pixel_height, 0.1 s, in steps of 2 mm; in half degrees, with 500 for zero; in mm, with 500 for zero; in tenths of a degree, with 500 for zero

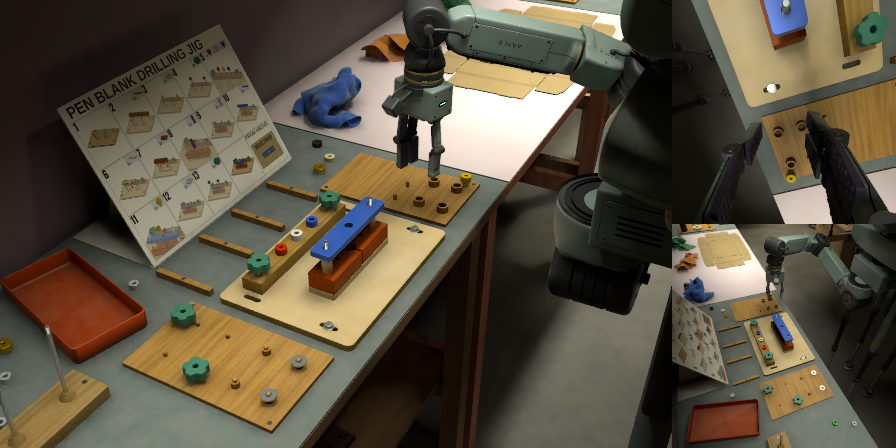R 123 690 1212, -1 100 -1, -68 0 74, 48. Base. Camera 1668, -2 56 83, 100 3 0

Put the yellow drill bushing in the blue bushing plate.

R438152484501510499500 B500500500
